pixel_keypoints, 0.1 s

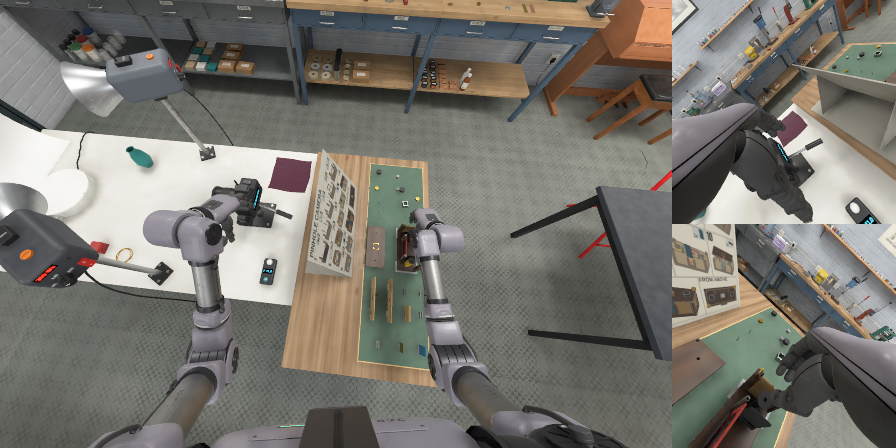R 302 5 867, 1 30 95, -6 -95 30, 20, tips 15 29 124, 22 64 125, 5 64 125, -11 40 66, -27 37 59. L -286 -9 669, 0 36 93, -30 89 -34, 96, tips 15 12 123, 26 -105 124, 5 -106 125, -16 -106 122, -40 -102 103. Base. Head -3 69. Camera 940, 0 -36 -93

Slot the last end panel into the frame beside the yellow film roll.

R590501467580525469576506473t500500500i500500500r500500500l500500500 L385467500
